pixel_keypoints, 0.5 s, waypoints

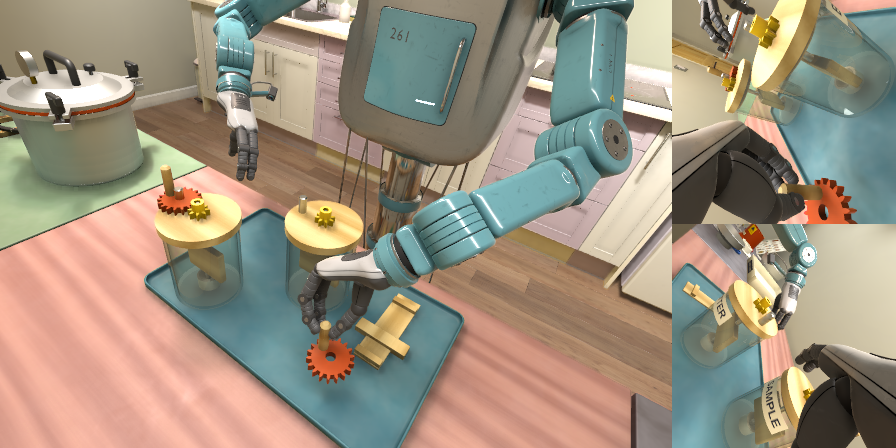R -186 -104 674, -23 91 33, 40 40 -83, 96, tips 15 -35 107, 22 129 108, 4 130 109. L -13 142 495, -30 91 29, 84 39 -38, 9, tips 15 -34 124, 21 -58 125, 4 -57 125. Base. Camera 532, 11 -79 -60

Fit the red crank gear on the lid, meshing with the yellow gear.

R411321500t500500500i500500500m500501500 L509415451494549455480542443t501490498i499507498m500503498
